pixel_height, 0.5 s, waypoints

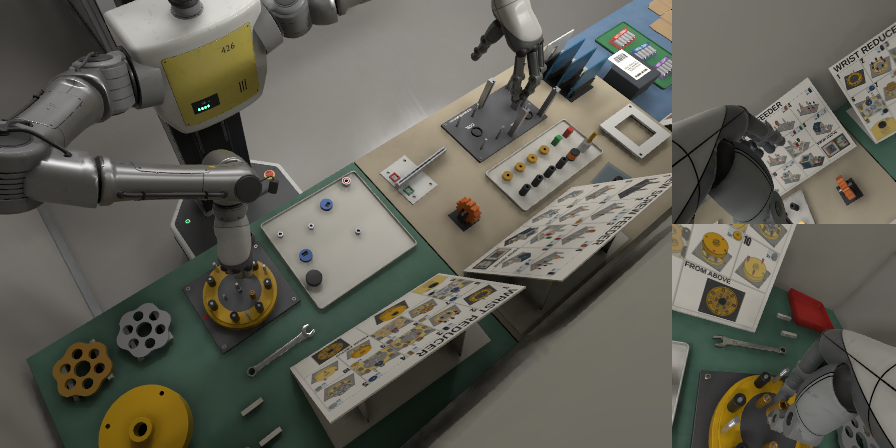R -151 906 364, 0 100 0, 7 0 -100, 1, tips 16 38 134, 17 61 136, 7 49 68, -11 46 60. L 334 620 655, 0 100 0, -60 0 80, 104, tips 9 10 133, 25 -112 135, 7 -113 135, -11 -113 131. Base. Camera 1025, 4 88 46, 100 -4 0

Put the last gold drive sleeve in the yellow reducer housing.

R220290095500504501499t501514495i502486495m500500500r500500500 L495074405 B500500500
